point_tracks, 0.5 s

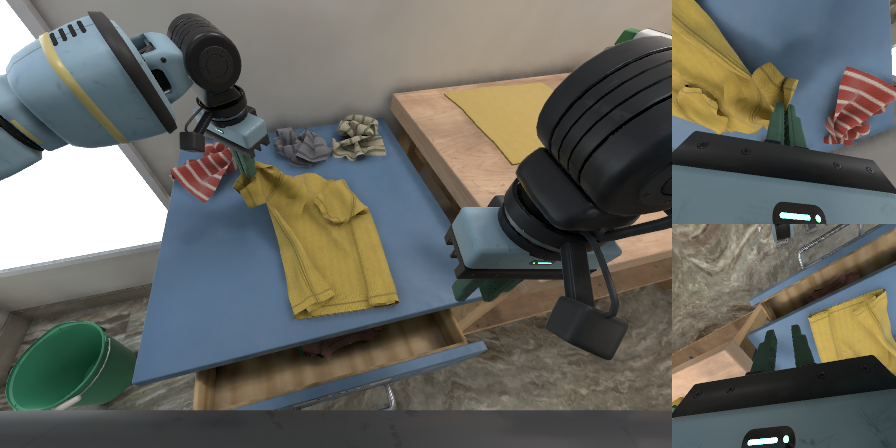R 163 77 305, 0 61 79, -100 -1 0, 22. L -173 -107 511, -2 53 84, -85 -46 27, 3. Base. Head 0 52. Camera 569, 0 -62 -79
0: (537.4, 226.9, 0.211)
1: (492.3, 288.8, 0.305)
2: (456.3, 288.5, 0.305)
10: (226.7, 113.9, 0.410)
11: (242.4, 166.0, 0.514)
12: (251.3, 170.7, 0.508)
base: (0.000, 0.000, 0.000)
head: (0.000, 0.906)

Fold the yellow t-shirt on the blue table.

0: (537.4, 226.7, 0.211)
1: (492.4, 288.7, 0.305)
2: (456.3, 288.4, 0.305)
10: (208.0, 134.1, 0.429)
11: (227.5, 179.2, 0.535)
12: (233.7, 184.4, 0.529)
